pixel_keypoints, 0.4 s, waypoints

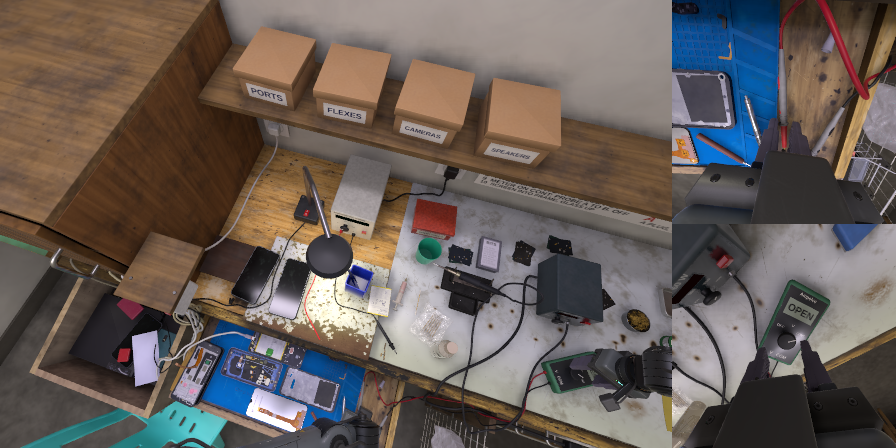R 608 357 778, 0 40 91, 74 61 -27, 46. L 57 531 869, 1 38 93, 90 39 -17, 18. Base. Head -6 66. Camera 1748, 0 -41 -91

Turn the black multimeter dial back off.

R775722556726707548751736548 L524813432528802441515792441 B500500500 E501500
